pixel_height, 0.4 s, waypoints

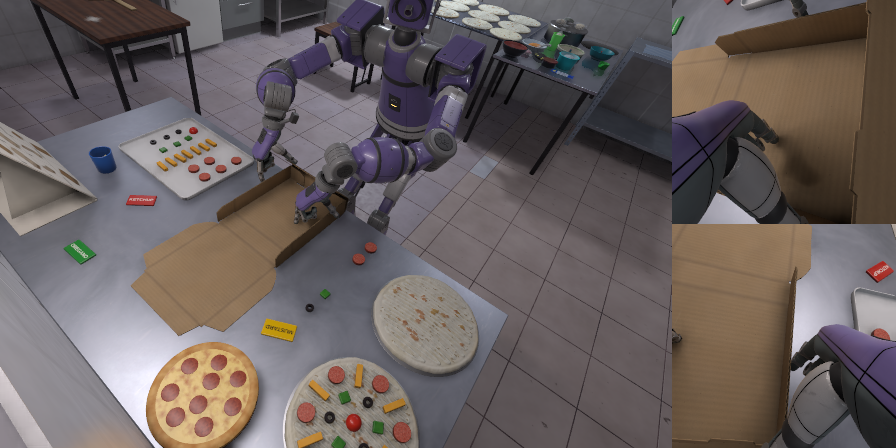R -93 690 851, 42 91 3, -78 38 -50, 71, tips 15 -13 123, 14 103 124, 6 44 74, -10 40 66. L 32 728 707, 30 95 1, 95 -30 4, 72, tips 16 12 123, 15 -107 123, 6 -43 74, -10 -40 66. Base. Camera 759, 9 72 68, 99 -12 0

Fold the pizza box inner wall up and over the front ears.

R273176057488498517482t501505502i503493502m500500500r500500500 L315220016500498494501t503498501i499493496m500500500r500500499 B500500500
